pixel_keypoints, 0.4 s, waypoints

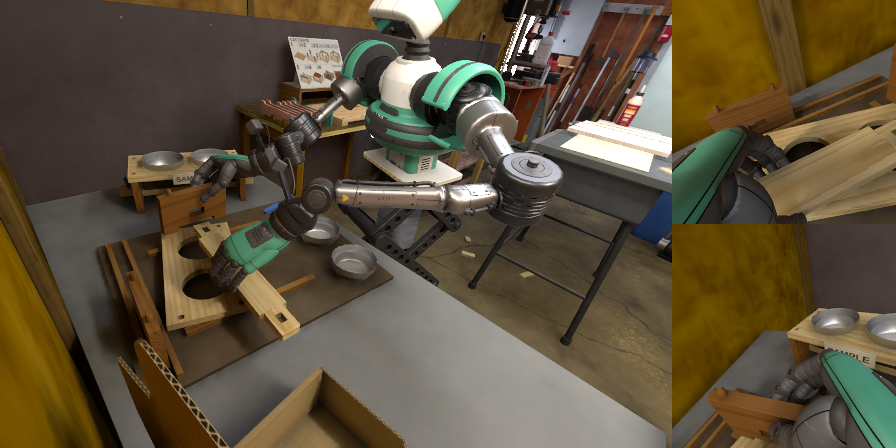R -303 -70 730, -61 78 -15, -74 -49 46, 10, tips 12 32 124, 25 57 124, 5 57 125, -12 56 122, -27 56 109. L -185 83 617, -35 60 72, 79 -23 57, 46, tips 14 -17 124, 20 -78 126, 4 -77 126, -13 -76 122, -28 -76 110. Base. Camera 502, 11 -84 -53

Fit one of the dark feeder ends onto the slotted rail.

R401408492367470498363463493t506541479i494483492m500489495r501492496l500499500 L412509496414559490389572503t502464489i500521496m501510498r501506499l500501500 B500500500
